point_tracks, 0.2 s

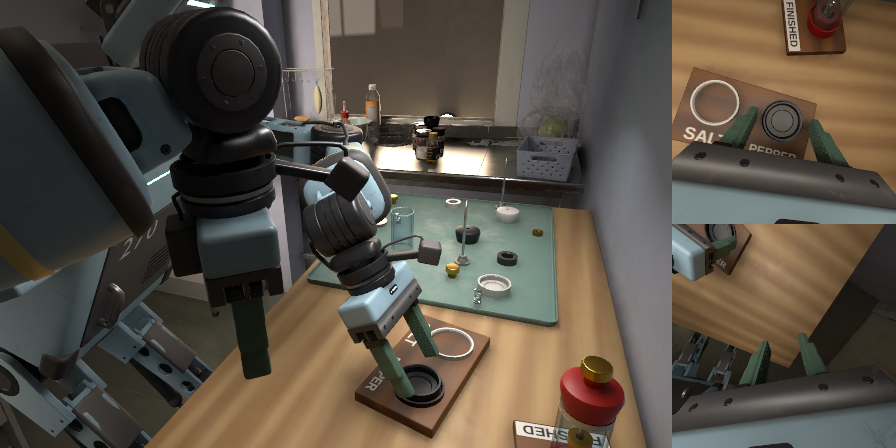R -68 95 362, 5 91 41, 29 37 -88, 39. L 102 180 567, 47 88 10, -53 37 -76, 71. Base. Camera 1272, -5 -91 -41
0: (229.3, 202.1, 0.314)
1: (246.6, 319.9, 0.388)
2: (256.0, 364.3, 0.336)
10: (372.1, 283.0, 0.555)
11: (400.3, 388.5, 0.533)
12: (428.9, 344.4, 0.602)
base: (0.000, 0.000, 0.000)

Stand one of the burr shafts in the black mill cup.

0: (229.1, 201.9, 0.314)
1: (246.4, 319.8, 0.388)
2: (255.8, 364.2, 0.336)
10: (353.6, 260.0, 0.558)
11: (380.7, 364.0, 0.535)
12: (411.6, 322.9, 0.605)
